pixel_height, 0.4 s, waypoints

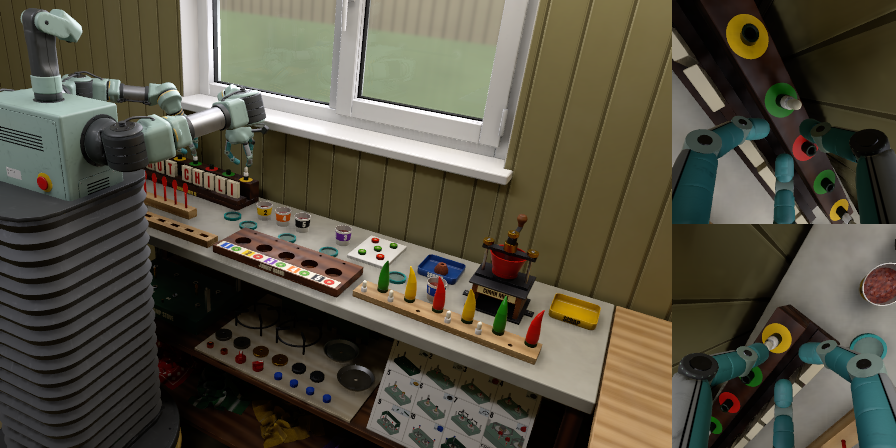R -274 638 1862, 14 95 27, -45 30 -84, 34, tips 0 -24 146, 21 12 146, -23 13 146. L -495 656 1992, 21 90 37, 43 -43 80, 33, tips 0 25 147, 21 -11 146, -21 -12 146. Base. Camera 809, 3 42 91, 100 -7 0

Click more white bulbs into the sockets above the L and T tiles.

R243156196490487506499t500501500i501501500m502500500 L186152157487487508501t500499500i501499500m500500500 B500501500
